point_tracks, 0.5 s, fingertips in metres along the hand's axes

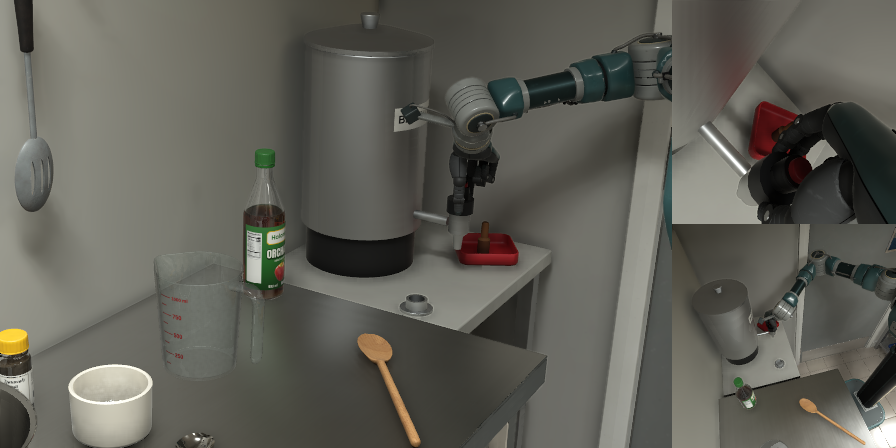R 217 -39 1941, -5 94 35, 24 -33 91, 40, tips 15 18 124, 24 73 125, 7 73 125, -10 43 56, -22 42 51. Base. Camera 776, 3 -94 -35
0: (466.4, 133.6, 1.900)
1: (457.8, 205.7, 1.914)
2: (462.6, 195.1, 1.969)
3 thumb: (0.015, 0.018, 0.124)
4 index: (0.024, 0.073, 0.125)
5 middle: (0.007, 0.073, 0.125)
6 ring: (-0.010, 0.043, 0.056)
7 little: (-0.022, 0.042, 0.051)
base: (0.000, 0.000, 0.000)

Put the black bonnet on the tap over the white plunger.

0: (466.4, 134.9, 1.900)
1: (456.3, 205.2, 1.922)
2: (464.8, 198.1, 1.960)
3 thumb: (0.017, 0.037, 0.121)
4 index: (0.023, 0.064, 0.123)
5 middle: (0.006, 0.062, 0.122)
6 ring: (-0.011, 0.042, 0.056)
7 little: (-0.021, 0.041, 0.051)
